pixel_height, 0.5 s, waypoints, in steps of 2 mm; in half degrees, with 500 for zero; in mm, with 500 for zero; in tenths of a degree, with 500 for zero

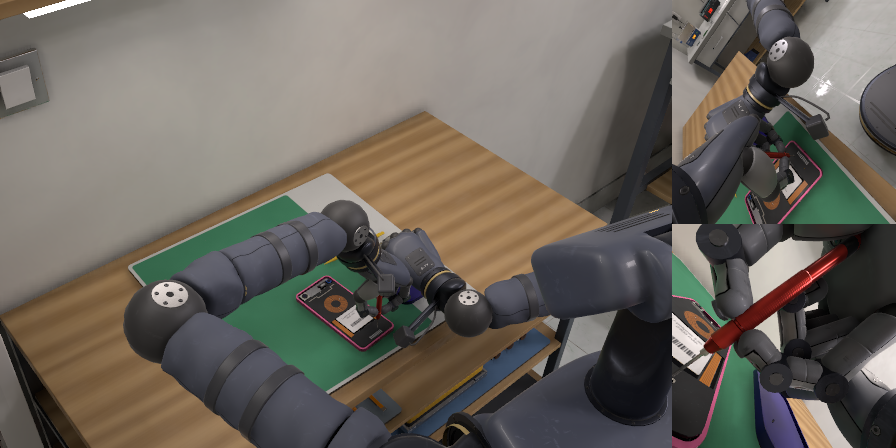R 108 960 1012, -26 64 73, -52 -72 45, 0, tips 35 65 102, 21 42 64, 5 40 64, -10 38 59, -22 38 55. L 88 952 866, -19 98 -5, -86 -19 -48, 0, tips 17 -36 107, 18 -57 108, 6 -45 63, -10 -43 56, -22 -42 51. Base. Camera 1796, 2 66 75, 100 -2 0

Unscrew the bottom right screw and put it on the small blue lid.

R384254418t500500500i500500501m500500500r500500500l500500500 L376311424500497500500t500494497i501504498m500500500r500500499l500500500 B500500500
